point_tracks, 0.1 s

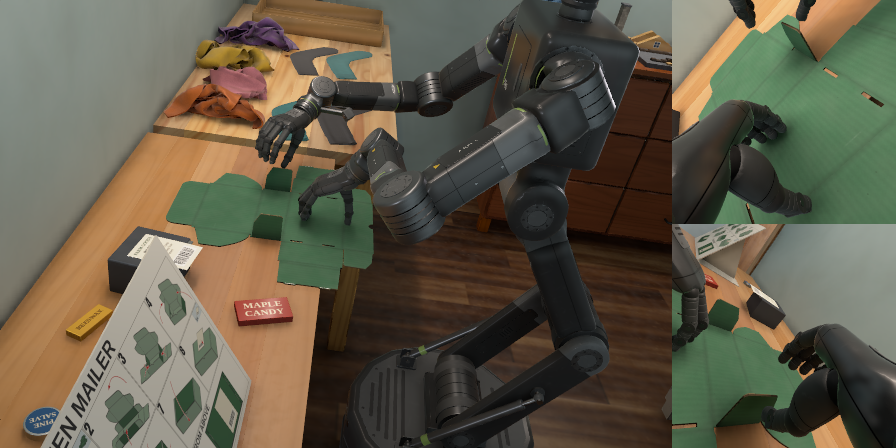R -139 -152 1514, -38 92 6, -37 -9 -92, 54, tips 15 12 124, 21 81 125, 4 82 125, -12 82 122, -27 84 109. L -19 -20 1451, -9 85 53, 96 21 -16, 79, tips 15 1 125, 21 -93 125, 4 -93 126, -12 -94 122, -28 -94 107. Base. Camera 1580, 13 -84 -53
0: (295.9, 112.6, 1.506)
1: (284.0, 162.2, 1.548)
2: (269.8, 156.4, 1.479)
3: (0.015, 0.012, 0.124)
4: (0.021, 0.081, 0.125)
5: (0.004, 0.082, 0.125)
6: (-0.012, 0.082, 0.122)
7: (-0.027, 0.084, 0.109)
10: (331.4, 167.8, 1.387)
11: (347.4, 218.9, 1.443)
12: (305.9, 209.9, 1.459)
13: (0.015, 0.001, 0.125)
14: (0.021, -0.093, 0.125)
15: (0.004, -0.093, 0.126)
16: (-0.012, -0.094, 0.122)
17: (-0.028, -0.094, 0.107)
base: (0.000, 0.000, 0.000)

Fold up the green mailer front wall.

0: (300.9, 108.0, 1.484)
1: (294.3, 156.5, 1.546)
2: (276.0, 155.4, 1.483)
4: (0.020, 0.081, 0.125)
10: (331.7, 165.0, 1.381)
11: (340.8, 216.3, 1.436)
12: (309.3, 206.6, 1.454)
13: (0.015, -0.010, 0.125)
14: (0.021, -0.083, 0.125)
15: (0.004, -0.082, 0.126)
16: (-0.012, -0.082, 0.122)
17: (-0.027, -0.084, 0.109)
